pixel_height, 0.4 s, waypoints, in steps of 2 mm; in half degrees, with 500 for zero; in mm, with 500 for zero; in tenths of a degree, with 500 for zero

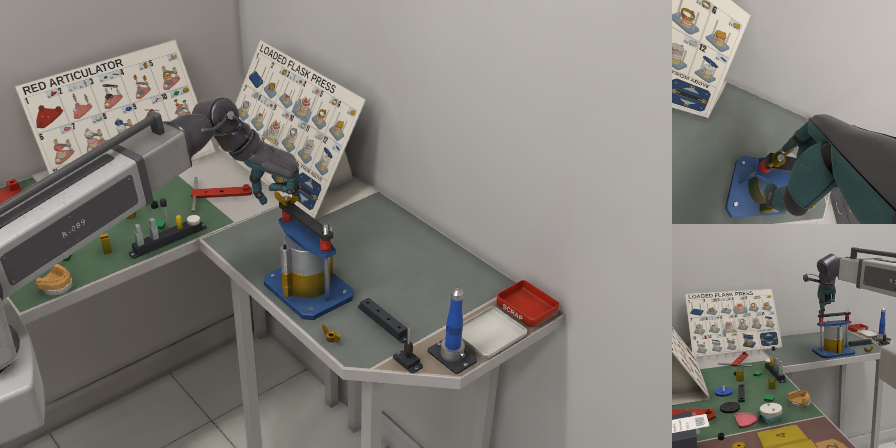R -124 986 1503, 0 100 1, 98 0 21, 28, tips 15 16 122, 15 82 123, 6 36 86, -9 31 78, -18 32 70. Base. Camera 2029, -1 57 82, 100 1 0

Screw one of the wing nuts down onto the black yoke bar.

R279195521501501500496t500504500i500495500m500499500r500500500l500500501 B500501500
